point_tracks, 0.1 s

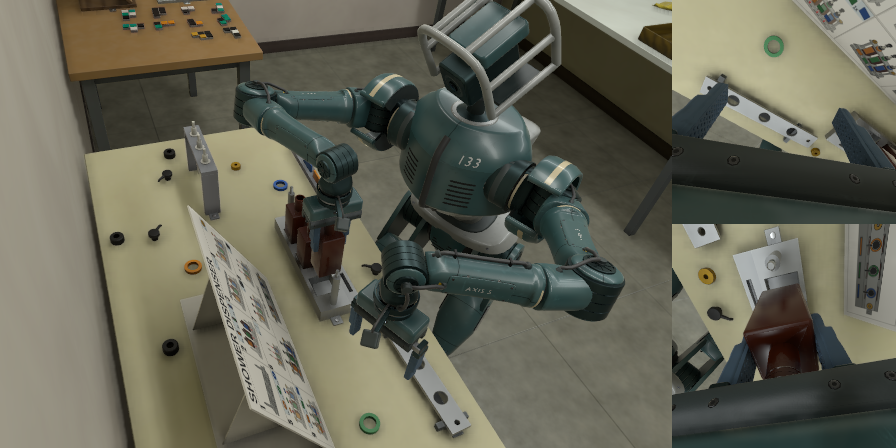R -16 37 1151, -9 71 70, -91 22 -34, 51. L 78 211 928, -9 72 69, -73 -52 44, 110. Base. Camera 995, 9 -72 -69
0: (332.4, 198.1, 1.067)
1: (343.0, 236.7, 1.163)
2: (311.8, 244.6, 1.139)
10: (392.8, 304.1, 0.845)
11: (352.5, 324.6, 0.957)
12: (411.7, 372.2, 0.900)
base: (0.000, 0.000, 0.000)

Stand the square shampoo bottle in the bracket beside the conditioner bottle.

0: (331.1, 210.6, 1.091)
1: (340.5, 247.9, 1.185)
2: (312.4, 255.3, 1.163)
10: (392.9, 303.9, 0.845)
11: (352.6, 324.4, 0.957)
12: (411.8, 372.0, 0.899)
